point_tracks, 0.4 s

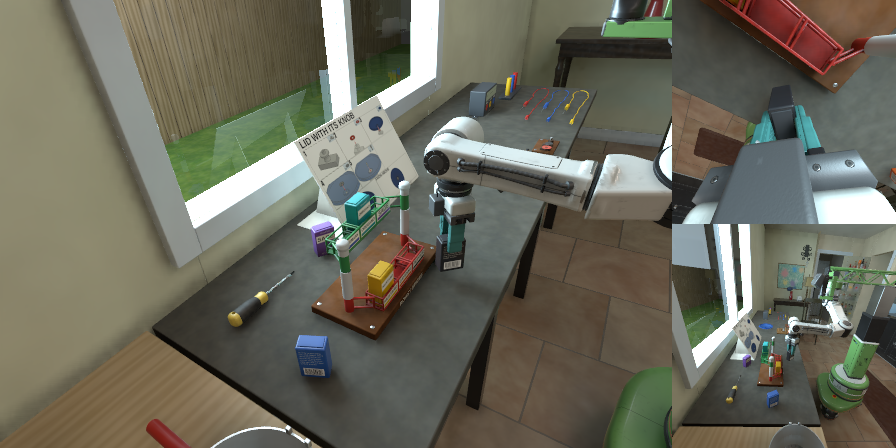R 244 36 840, 10 83 54, -15 -53 84, 31. Base. Camera 622, -10 -83 -54
0: (453.4, 190.5, 0.775)
1: (454.5, 246.9, 0.818)
2: (445.1, 233.4, 0.861)
base: (0.000, 0.000, 0.000)

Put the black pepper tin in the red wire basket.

0: (442.0, 180.2, 0.776)
1: (438.1, 233.0, 0.834)
2: (440.3, 227.9, 0.848)
